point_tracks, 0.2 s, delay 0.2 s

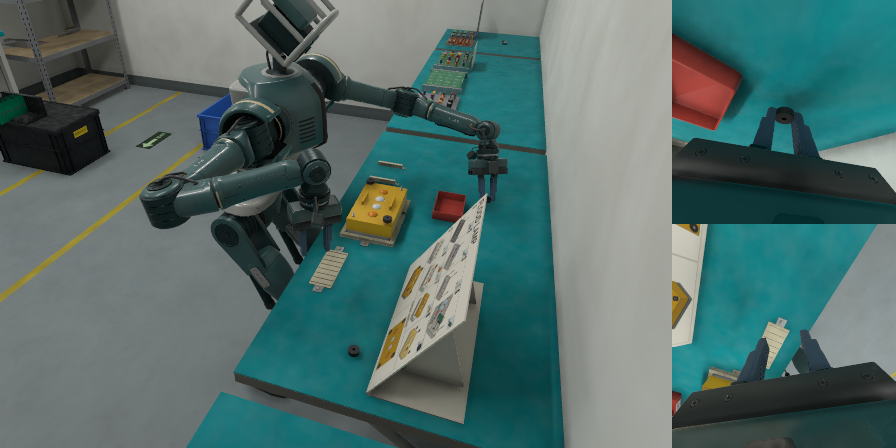R -48 54 1096, -1 82 57, -94 19 -28, 44. L 480 -84 1515, 4 99 15, 99 -5 10, 23. Base. Camera 826, 2 -82 -57
0: (313.3, 202.4, 1.028)
1: (327.5, 243.8, 1.106)
2: (300.7, 249.4, 1.087)
10: (486.7, 158.3, 1.497)
11: (492.9, 196.1, 1.518)
12: (479.9, 196.7, 1.513)
base: (0.000, 0.000, 0.000)

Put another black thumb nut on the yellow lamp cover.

0: (313.3, 202.3, 1.028)
1: (327.4, 243.7, 1.106)
2: (300.7, 249.4, 1.087)
10: (471.0, 138.4, 1.470)
11: (473.6, 177.3, 1.490)
12: (467.4, 177.6, 1.488)
